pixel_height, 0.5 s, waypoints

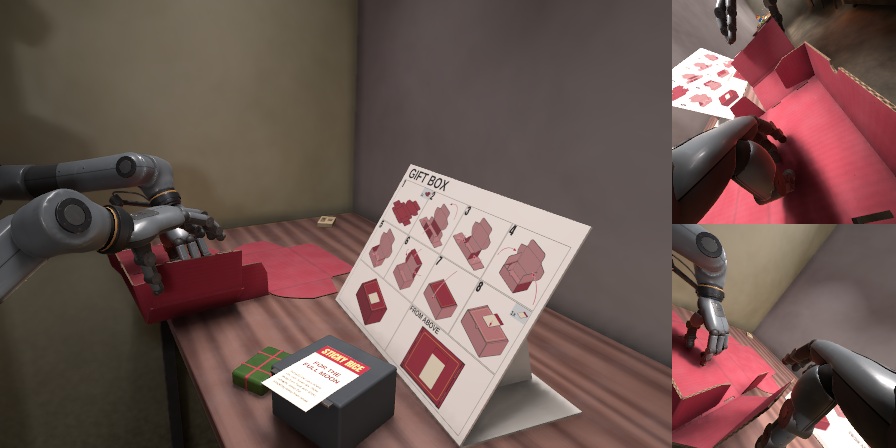R -243 288 737, 29 85 44, 47 -53 71, 96, tips 17 -13 122, 29 105 124, 6 107 125, -18 107 121. L -325 410 981, 4 100 8, -71 -3 70, 35, tips 18 -34 120, 28 -100 123, 6 -73 123, -15 -80 121. Base. Camera 429, 0 29 96, 100 -2 0

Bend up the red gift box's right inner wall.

R179254146497500502500t500499500i500501500m500500500r500500500 L179269016503497504504t499517504i497528501m500496502r500504500 B500500500
